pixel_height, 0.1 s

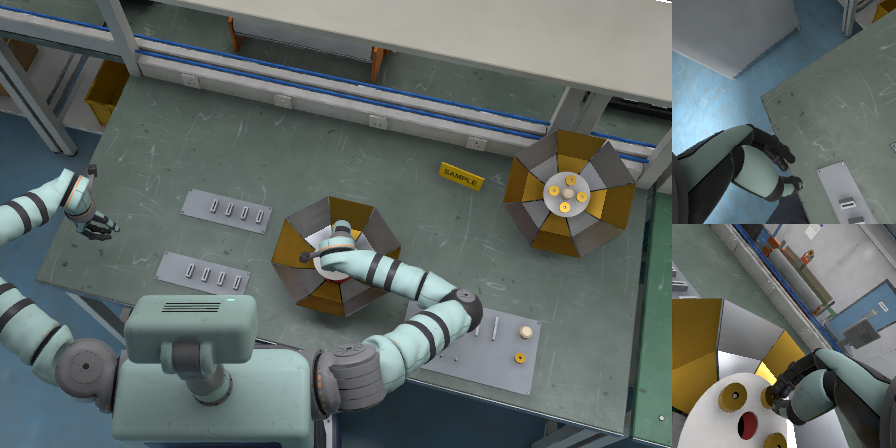R -12 1599 672, 1 100 2, 17 -2 99, 3, tips 7 31 103, 19 44 103, 5 49 104. L -544 1502 663, 60 80 -1, 80 -59 15, 16, tips 13 -25 105, 20 -54 105, 6 -54 106. Base. Camera 1718, -1 91 41, 100 1 0

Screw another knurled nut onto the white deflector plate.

R340239134500501500501t506499500i501507501m500503501 L110230217500500500501t500500500i500501500m500500500
